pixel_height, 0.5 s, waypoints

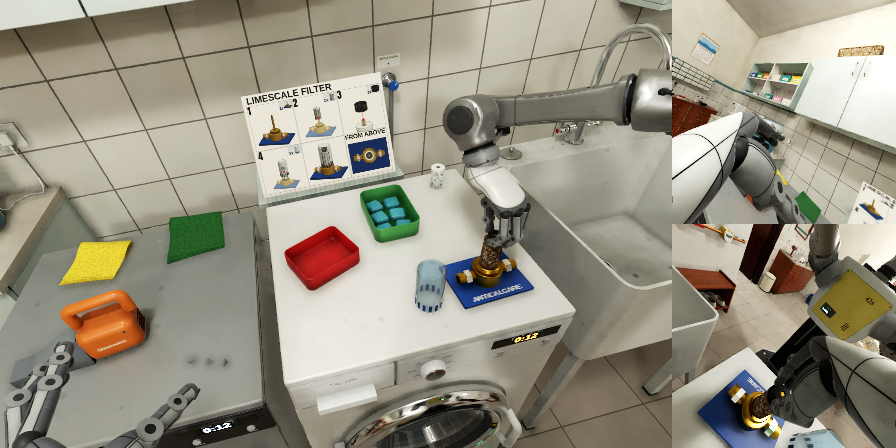R 268 521 527, -1 100 0, 43 0 -91, 18, tips 15 31 134, 25 64 135, 7 68 135, -12 62 131. L -238 325 167, -3 29 96, 91 41 -10, 104, tips 9 10 133, 25 -112 135, 6 -113 135, -11 -113 131. Base. Camera 663, -7 66 75, 99 10 0

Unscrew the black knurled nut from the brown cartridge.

R496232142500370499485t500514496i499492497m500495498r500500500 L125376338500500500500 B500500500
